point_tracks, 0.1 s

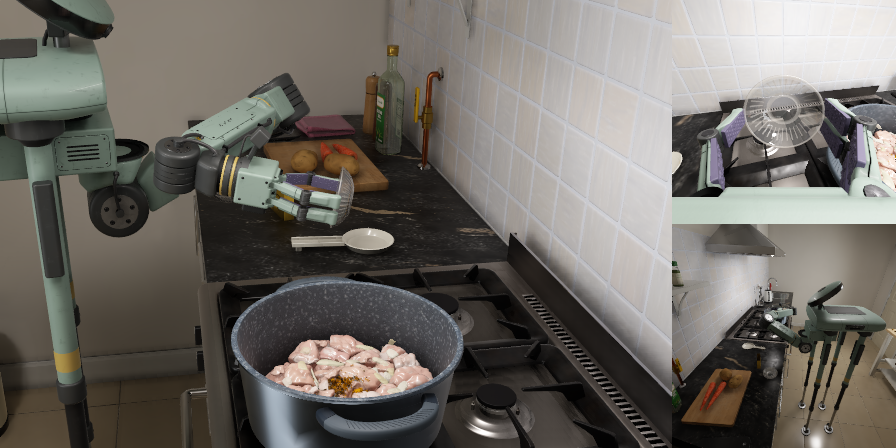R -4 -42 1258, 98 19 3, -5 39 -92, 94. Base. Camera 693, 2 -92 -39
0: (256.0, 180.5, 1.255)
1: (334.2, 183.1, 1.311)
2: (330.6, 209.4, 1.206)
base: (0.000, 0.000, 0.000)

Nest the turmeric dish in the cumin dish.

0: (258.8, 164.9, 1.301)
1: (331.5, 177.0, 1.362)
2: (328.6, 200.6, 1.262)
